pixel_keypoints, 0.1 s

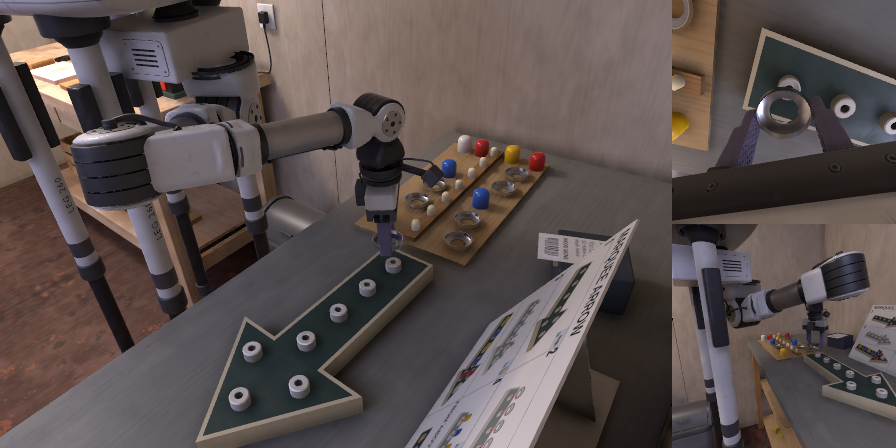R 90 25 842, 13 82 56, -16 57 -81, 53. Base. Camera 597, -7 -82 -56

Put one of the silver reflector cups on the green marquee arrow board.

R543437494549510489546542498
